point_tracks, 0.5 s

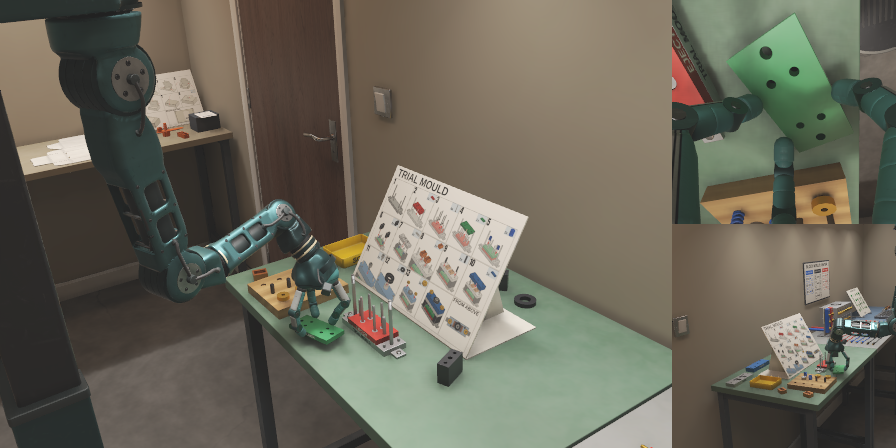R -36 203 1339, 7 92 40, -97 -3 23, 55, tips 0 -28 149, 44 25 152, -24 14 150. Base. Camera 746, -7 -92 -39
0: (313.5, 268.3, 1.292)
1: (335.1, 319.3, 1.331)
2: (301.1, 317.1, 1.348)
3: (0.000, -0.028, 0.149)
4: (0.044, 0.025, 0.152)
5: (-0.024, 0.014, 0.150)
base: (0.000, 0.000, 0.000)

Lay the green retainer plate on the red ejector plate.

0: (316.3, 240.7, 1.266)
1: (334.9, 293.3, 1.307)
2: (307.2, 291.6, 1.322)
3: (0.000, -0.022, 0.147)
4: (0.012, 0.006, 0.142)
5: (-0.009, 0.005, 0.143)
